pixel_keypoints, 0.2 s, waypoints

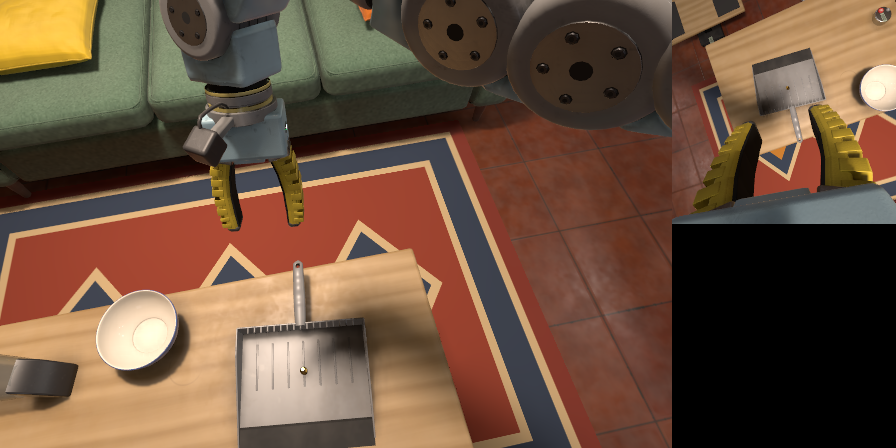R -85 -6 479, 6 81 58, -100 8 -1, 55. Base. Camera 813, -3 -46 -89

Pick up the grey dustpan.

R411353516458492513400498513 B500500500
